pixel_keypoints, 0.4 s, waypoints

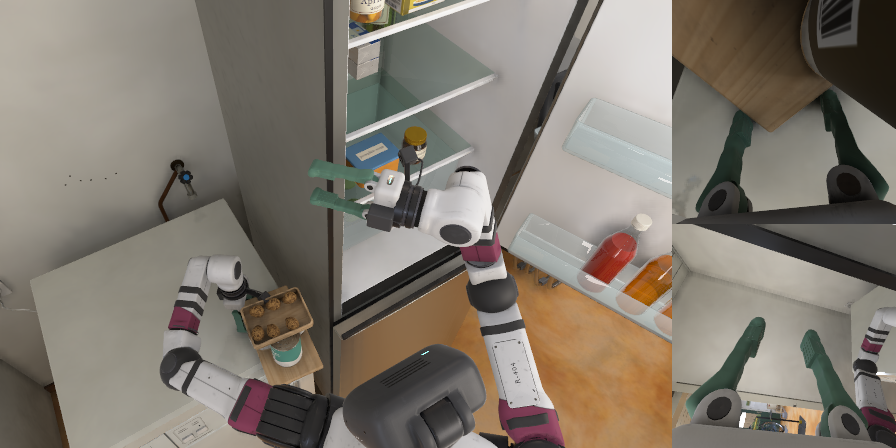R -23 -61 695, -95 -25 19, 0 61 79, 47. L -244 236 1243, 7 62 78, -6 79 -61, 86. Camera 1145, 0 -61 -79

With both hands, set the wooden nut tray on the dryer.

R562468499 L390588485398647488405599485
